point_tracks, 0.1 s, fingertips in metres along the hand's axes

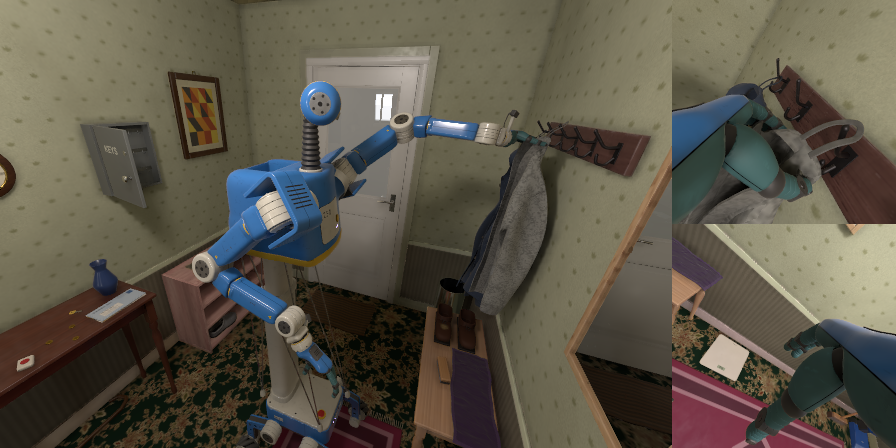R -50 493 849, -5 93 38, 85 24 -48, 96, tips 15 -12 123, 21 106 124, 4 106 125. L 766 -306 1016, 90 37 -23, -37 36 -86, 64, tips 15 -8 124, 20 -87 125, 4 -88 125. Base. Camera 1747, 3 -91 -41
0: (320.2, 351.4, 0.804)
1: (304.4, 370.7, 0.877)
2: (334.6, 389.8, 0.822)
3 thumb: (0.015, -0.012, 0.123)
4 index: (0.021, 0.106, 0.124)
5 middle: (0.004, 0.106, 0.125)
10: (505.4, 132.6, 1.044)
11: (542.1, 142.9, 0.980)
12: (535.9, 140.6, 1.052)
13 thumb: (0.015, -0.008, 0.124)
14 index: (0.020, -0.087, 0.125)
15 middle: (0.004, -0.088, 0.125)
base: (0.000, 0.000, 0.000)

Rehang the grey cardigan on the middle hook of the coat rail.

0: (319.8, 351.3, 0.805)
1: (304.1, 370.6, 0.877)
2: (334.2, 389.7, 0.822)
10: (506.5, 136.9, 1.048)
11: (542.5, 147.2, 0.990)
12: (537.4, 145.0, 1.049)
13 thumb: (0.019, -0.036, 0.120)
14 index: (0.020, -0.067, 0.123)
15 middle: (0.004, -0.077, 0.123)
